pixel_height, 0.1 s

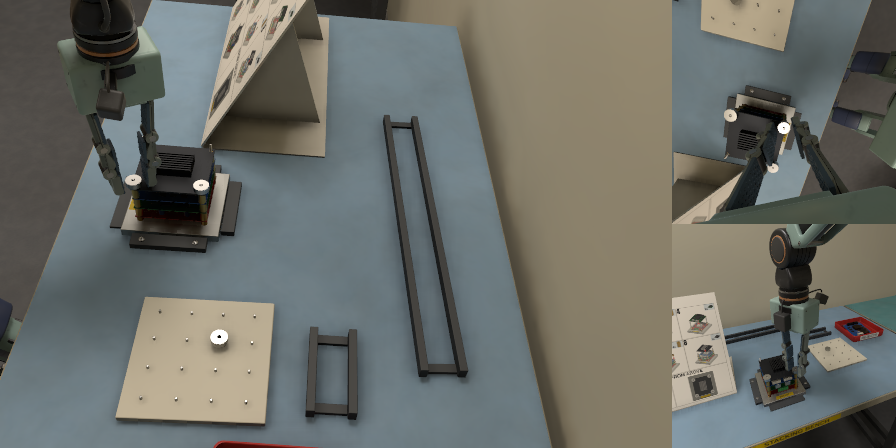R -206 578 604, 0 100 0, -88 0 -48, 28. Base. Camera 675, 7 73 68, 100 -9 0

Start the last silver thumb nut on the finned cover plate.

R130167104 B500500500
